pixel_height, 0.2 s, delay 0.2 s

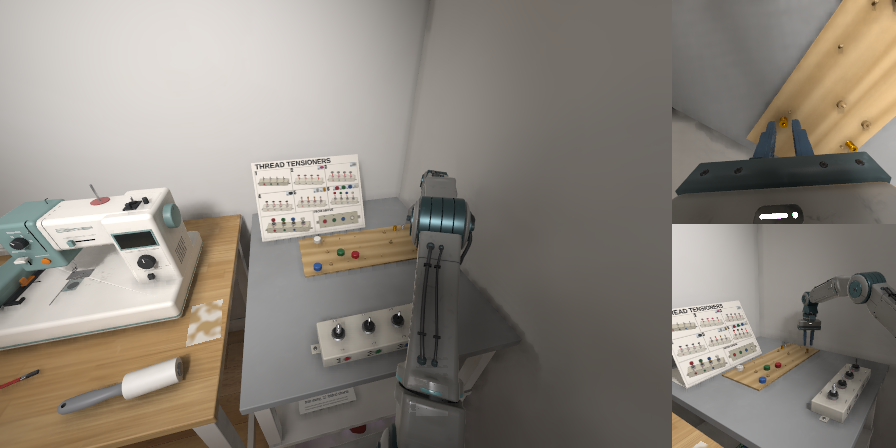R 298 571 720, -2 100 0, -81 -1 59, 22. Base. Camera 633, 0 57 82, 100 0 0

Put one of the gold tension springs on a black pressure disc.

R419239053501501499500 B500500500
